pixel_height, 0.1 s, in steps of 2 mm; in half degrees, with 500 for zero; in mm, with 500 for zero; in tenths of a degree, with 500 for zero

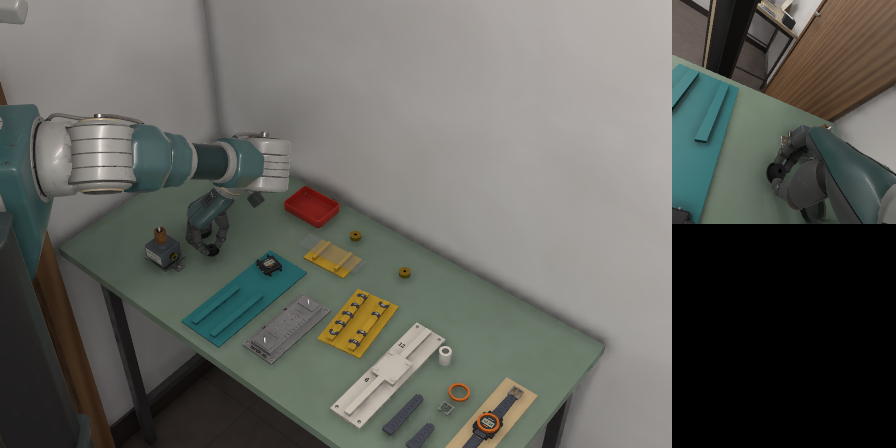R -301 1406 1460, -1 100 -1, -91 -1 -42, 14, tips 15 32 124, 25 62 125, 6 60 125, -10 43 56, -22 42 51. Base. Camera 2241, -1 68 74, 100 2 0

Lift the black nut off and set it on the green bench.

R211250409501510500487t502509497i499493498m500498499r500500500l501499501 B500500500
